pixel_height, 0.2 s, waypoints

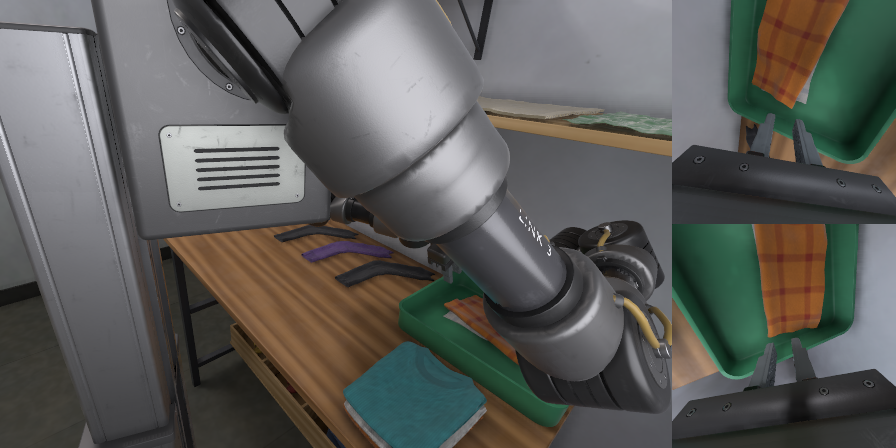R 445 454 534, 30 93 20, 70 -36 61, 22. L 306 449 735, 30 92 27, -69 40 -61, 26. Base. Camera 585, 2 41 91, 100 -5 0

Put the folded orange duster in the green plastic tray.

R554342113496500503496 L452272136 B500500500
